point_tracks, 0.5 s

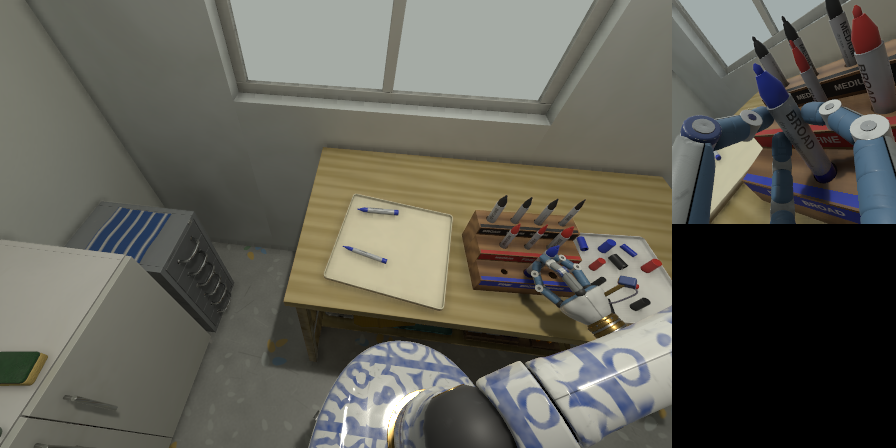R 491 90 718, -41 -74 53, 44 35 83, 23, tips 0 -18 146, 22 12 147, -14 6 145. Base. Camera 751, 0 -61 -79
0: (587.0, 306.5, 0.655)
1: (544.9, 259.1, 0.700)
2: (542.5, 263.5, 0.736)
3: (0.000, -0.018, 0.146)
4: (0.022, 0.012, 0.147)
5: (-0.014, 0.006, 0.145)
base: (0.000, 0.000, 0.000)

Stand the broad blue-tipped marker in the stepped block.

0: (583.4, 309.3, 0.664)
1: (541.7, 263.1, 0.716)
2: (540.2, 265.9, 0.739)
3: (0.000, -0.016, 0.145)
4: (0.014, 0.008, 0.144)
5: (-0.009, 0.005, 0.143)
